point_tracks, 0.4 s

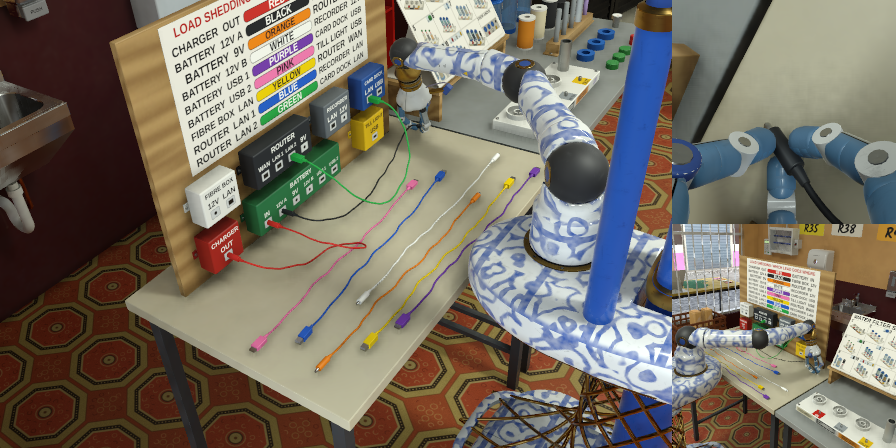R 228 -268 1905, 24 60 76, -52 74 -42, 9, tips 0 -15 145, 12 6 146, -10 4 145. Base. Camera 975, -8 -80 -60
0: (411.8, 91.9, 1.814)
1: (421.2, 120.9, 1.911)
2: (416.1, 128.3, 1.899)
3: (0.000, -0.015, 0.145)
4: (0.012, 0.006, 0.146)
5: (-0.010, 0.004, 0.145)
base: (0.000, 0.000, 0.000)

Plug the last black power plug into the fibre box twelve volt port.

0: (411.7, 90.8, 1.812)
1: (420.3, 121.1, 1.908)
2: (416.9, 126.2, 1.899)
3: (0.000, -0.011, 0.144)
4: (0.001, 0.001, 0.140)
5: (0.001, 0.002, 0.140)
